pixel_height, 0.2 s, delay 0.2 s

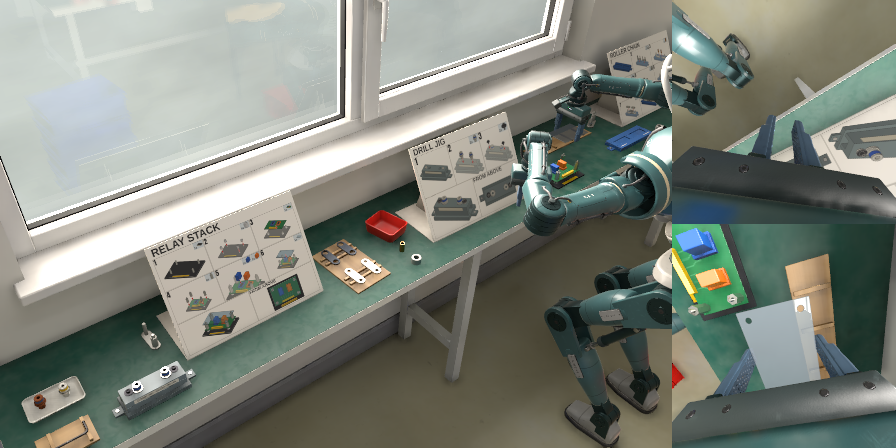R 851 1135 2015, -1 100 1, -57 -1 82, 81. L 571 1099 1527, 0 100 0, -98 0 18, 24. Base. Camera 1229, 0 61 79, 100 0 0

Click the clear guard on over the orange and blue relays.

R560143096500498500490 L524201130 B500500500
